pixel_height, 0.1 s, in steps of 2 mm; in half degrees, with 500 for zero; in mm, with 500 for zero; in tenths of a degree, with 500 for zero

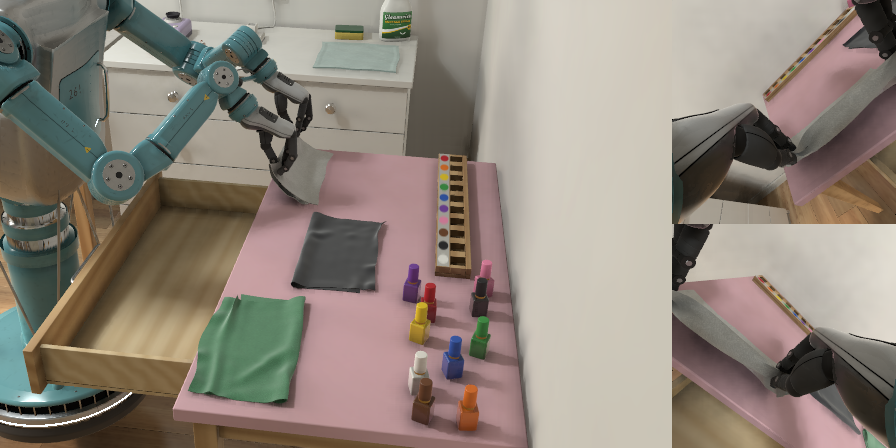R -93 730 1476, 9 100 -1, 99 -9 -12, 0, tips 16 39 125, 22 50 125, 4 46 125. L -72 731 1666, 9 100 -1, -99 9 12, 0, tips 14 -39 125, 22 -50 126, 4 -50 125. Base. Camera 1560, 1 51 86, 100 -3 0

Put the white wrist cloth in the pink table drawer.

R279157425500500498500t505539478i496473485m501487491 L293122424500500498500t507457475i496528484m501514492 B500500500
